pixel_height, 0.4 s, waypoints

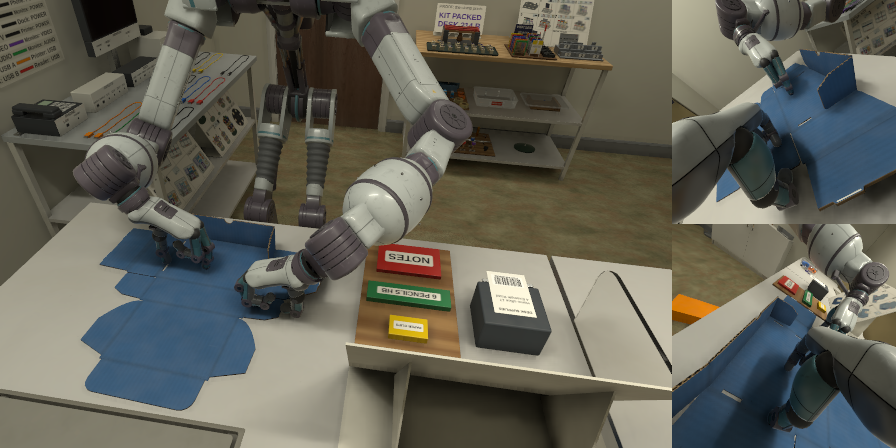R -313 658 714, 0 100 0, 98 0 -18, 48, tips 20 9 153, 22 100 154, 9 54 91. L -115 680 594, -10 99 1, 97 10 -20, 26, tips 24 -26 132, 25 -90 135, 8 -55 93. Base. Camera 681, 2 61 79, 100 -3 0

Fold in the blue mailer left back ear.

R188265002501500499502t502501500i500505501m500500499 L262308001502500507499t500499501i500500501m501500500 B500500501
